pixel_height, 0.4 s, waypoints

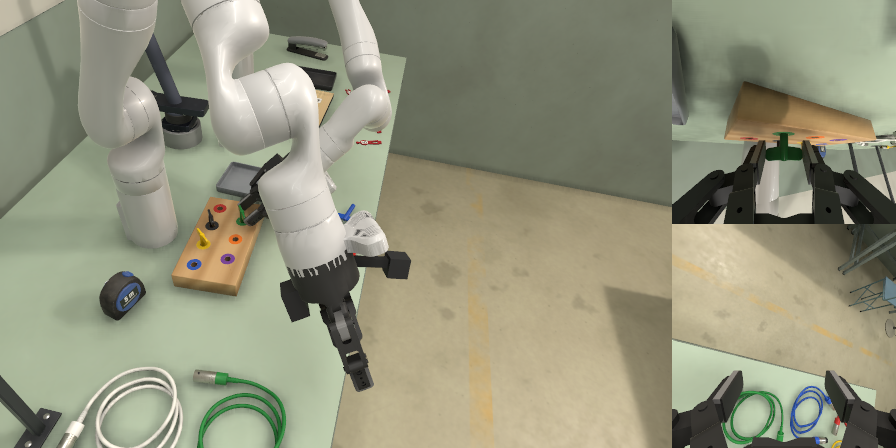R 70 506 281, 38 85 -37, 10 -44 -89, 85. L -111 652 679, -71 63 -31, 39 0 -92, 41. Camera 717, 7 71 71, 100 -9 0

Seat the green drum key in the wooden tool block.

R353354211 L251208065500500500515
